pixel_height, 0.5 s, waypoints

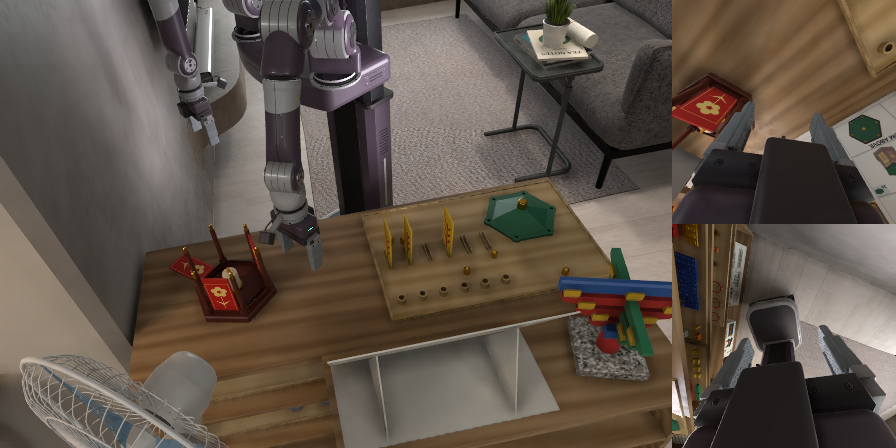R -466 826 1260, -1 100 0, -63 -1 77, 94. L -161 842 774, 1 100 -1, 75 -1 -67, 80. Base. Camera 996, -7 70 71, 100 10 0

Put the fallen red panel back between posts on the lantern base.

R204132170 L255211215502558500500 B500500500
